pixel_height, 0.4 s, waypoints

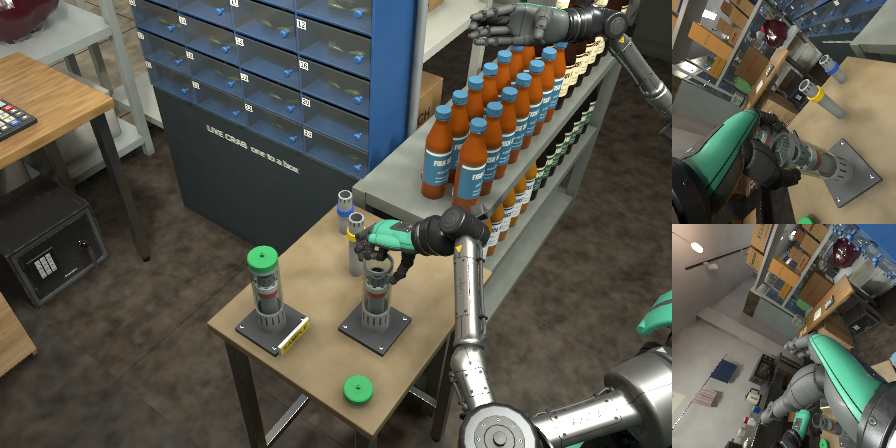R 284 462 962, -64 -12 -76, -77 6 64, 96, tips 15 -12 123, 21 106 124, 4 106 125, -13 107 122, -28 104 102. L 67 810 732, -30 95 -3, 70 20 -69, 55, tips 15 -11 124, 24 -80 126, 7 -81 125, -10 -43 56, -22 -41 51. Camera 996, -1 69 72, 100 2 0

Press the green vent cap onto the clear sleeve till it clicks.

R505027534500501500500t500500500 L378265185500500500517t500509500i500490500m500491500r500501504l500501503
